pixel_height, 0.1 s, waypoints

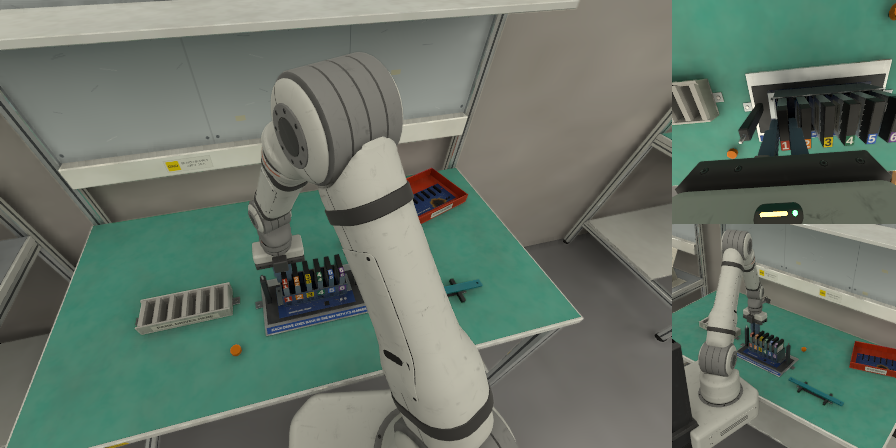R -131 662 442, 1 100 -1, 97 0 24, 13. Base. Camera 774, 0 73 68, 100 0 0

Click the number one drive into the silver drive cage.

R283274115501500500505 B500500500
